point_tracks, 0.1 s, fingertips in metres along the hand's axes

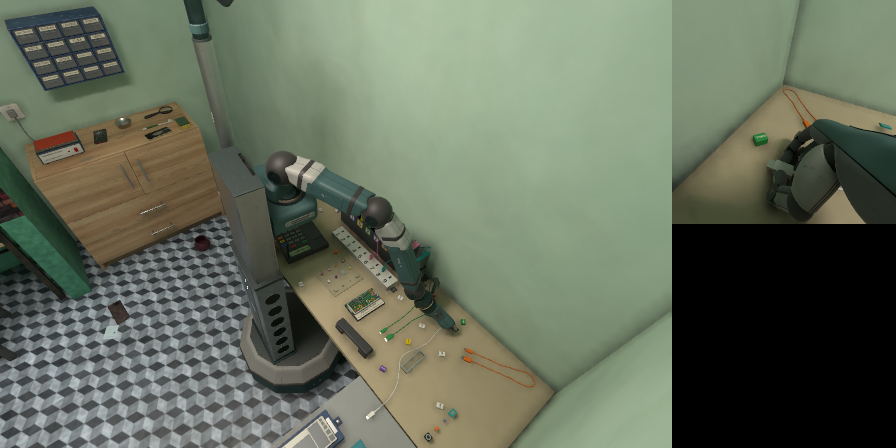R 434 386 1369, 39 44 81, 53 62 -58, 4, tips 19 33 106, 20 59 108, 7 44 67. Base. Camera 1249, 1 -69 -73
0: (442.4, 315.4, 1.272)
1: (444.5, 319.9, 1.376)
2: (448.9, 324.7, 1.362)
3 thumb: (0.019, 0.033, 0.106)
4 index: (0.020, 0.059, 0.108)
5 middle: (0.007, 0.044, 0.067)
base: (0.000, 0.000, 0.000)

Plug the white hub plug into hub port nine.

0: (438.6, 317.5, 1.278)
1: (446.4, 320.7, 1.376)
2: (449.6, 325.0, 1.363)
3 thumb: (0.019, 0.049, 0.098)
4 index: (0.021, 0.043, 0.098)
5 middle: (0.007, 0.044, 0.064)
base: (0.000, 0.000, 0.001)
